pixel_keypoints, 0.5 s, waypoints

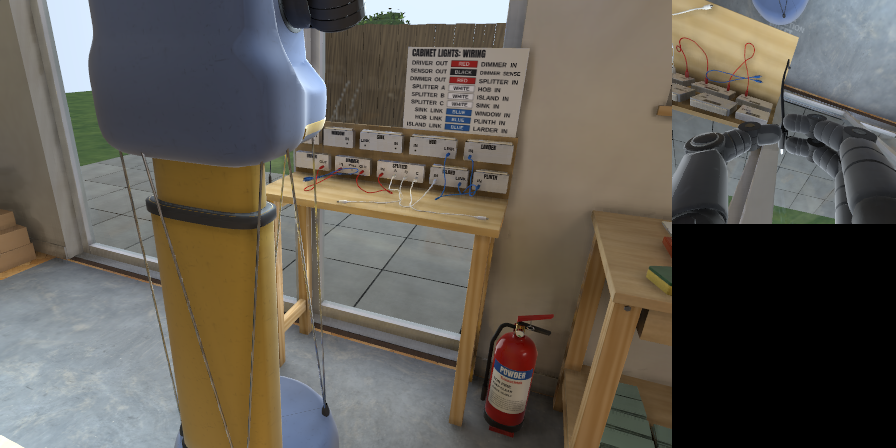R -249 -601 1733, 2 88 47, -99 -5 15, 2, tips 0 -14 159, 15 8 161, -15 12 161. Camera 1377, 1 -93 -37

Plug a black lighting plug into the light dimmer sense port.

R433220500437270500434270499t500515490i500488493m500486492
